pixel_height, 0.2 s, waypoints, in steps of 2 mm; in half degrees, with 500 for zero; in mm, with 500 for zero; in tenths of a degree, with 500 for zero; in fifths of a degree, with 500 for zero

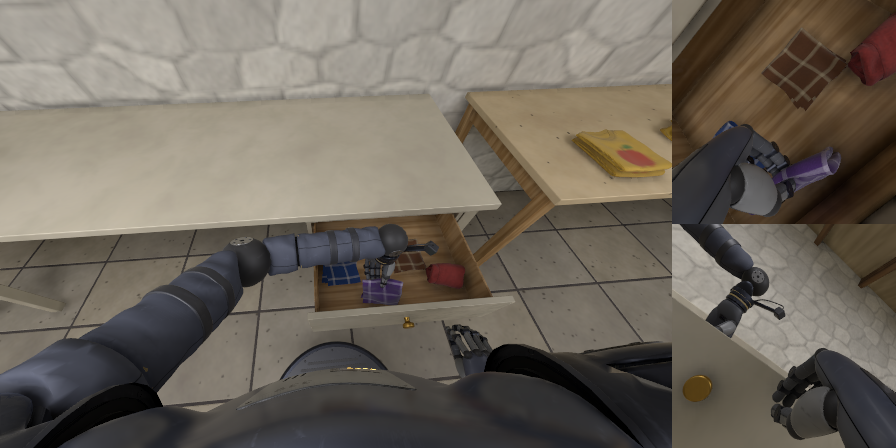R 299 638 101, -7 50 86, -5 -87 50, 1, tips 15 39 124, 21 55 125, 4 56 125, -12 57 122, -28 59 109. L 140 656 243, -2 84 -54, -4 -54 -84, 1, tips 15 -42 122, 21 -56 125, 4 -59 124, -13 -54 122, -27 -55 109. Base. Head -5 55. Camera 1354, 0 82 57, 100 0 0

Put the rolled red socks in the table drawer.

R451332358500500500502t500498501i500501500m500500500r500500500l500500500 L381278348500500500499t501494498i500504499m500501500r500500500l500500500 B500500500
